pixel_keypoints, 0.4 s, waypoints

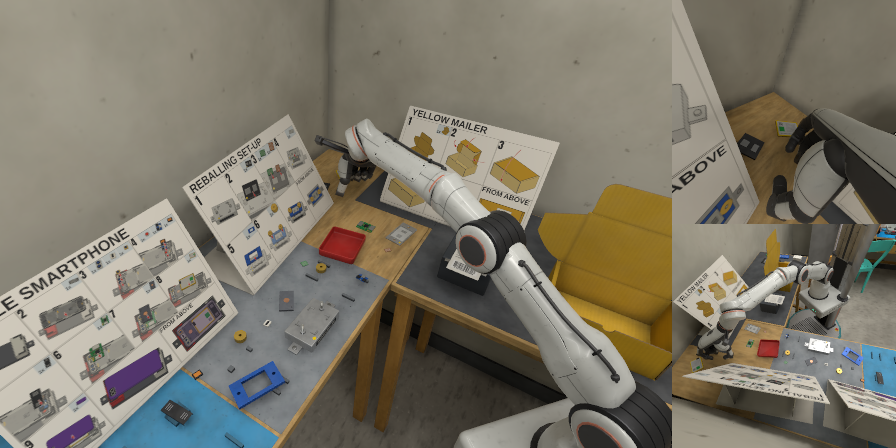R 21 -119 1285, -24 71 66, 24 -62 75, 28, tips 23 32 154, 23 101 156, 9 62 106, -14 57 94, -30 55 85. Camera 752, 2 -77 -63

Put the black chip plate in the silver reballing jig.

R517381481504435482507423483t500500500i500500500m500500500r499500501l500500501
